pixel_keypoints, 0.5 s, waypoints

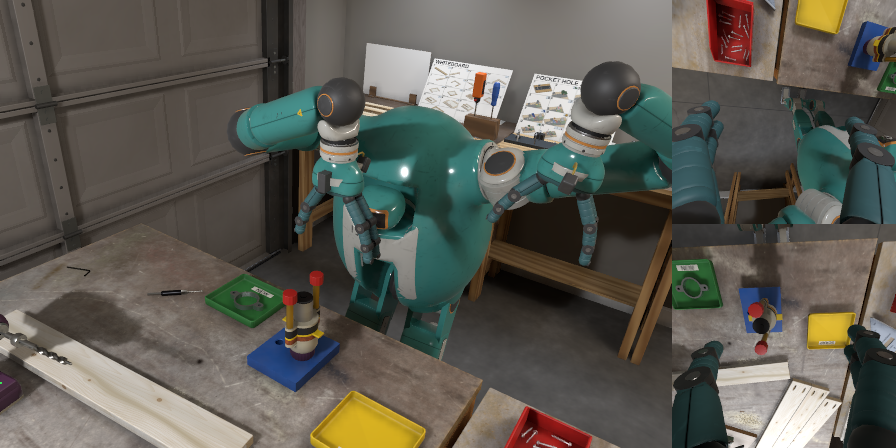R -2 25 906, -4 89 45, 82 29 -49, 126, tips 0 -75 146, 12 74 147, -12 74 147. L 319 15 834, -21 83 51, -86 -41 32, 126, tips 0 75 145, 12 -74 147, -12 -74 147. Base. Camera 721, 4 -89 -45

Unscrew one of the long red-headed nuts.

R501422500 L628454506575537511662582483 B500500500
